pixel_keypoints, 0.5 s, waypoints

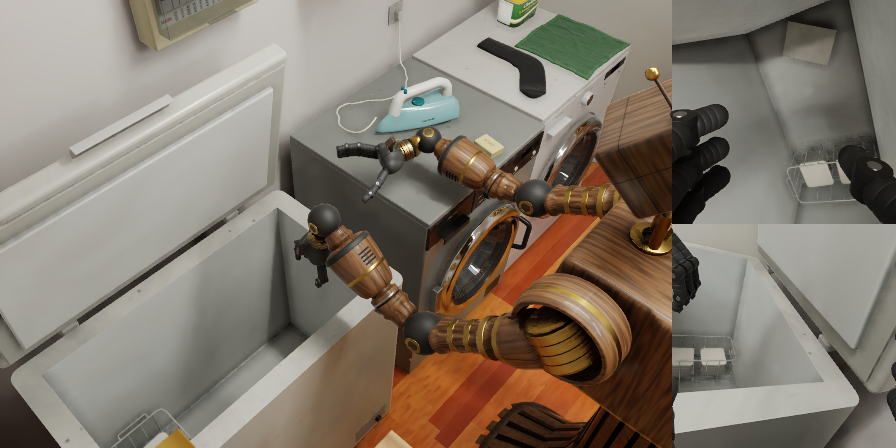R 49 -139 1818, -90 42 -10, -43 -85 30, 126, tips 0 -80 143, 23 78 145, 0 78 144, -23 77 145. L -60 113 1700, -14 53 84, 37 81 -45, 72, tips 0 45 145, 23 -44 147, 0 -44 147, -23 -44 147. Camera 2199, -2 -67 -74

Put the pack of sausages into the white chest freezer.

R555398500t500500500i500500500m500500500r500500500 L481527497482586497469538498t500500500i500499500m500500500r500500500
